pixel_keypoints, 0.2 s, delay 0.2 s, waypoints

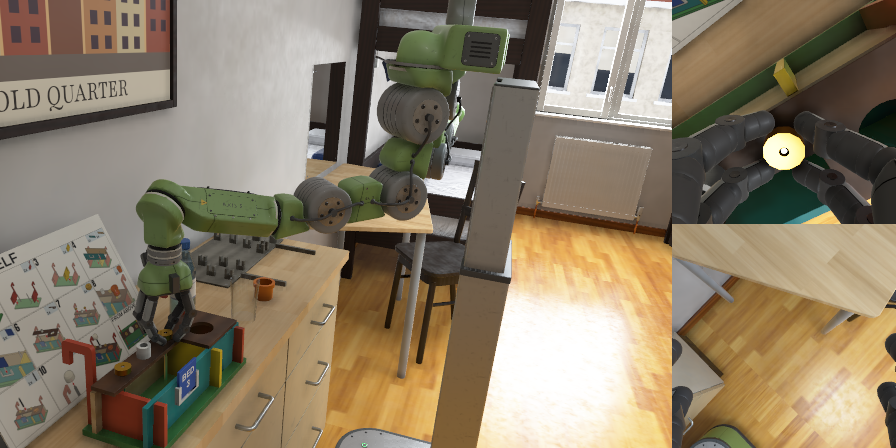R 309 -206 2146, -33 71 62, 87 -3 49, 126, tips 18 -74 147, 18 74 147, -18 74 147, -18 -74 147. L -324 206 1105, -9 94 32, 77 -14 62, 12, tips 18 14 147, 18 -14 147, -18 -14 147, -18 14 147. Base. Camera 686, 9 -94 -32

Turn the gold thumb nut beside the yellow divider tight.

R596377500566415500598416500t500500500i500500500m500500500r500500500 L329574500335658497325662503t500497499i500508500m500509500r500492500 B500500500
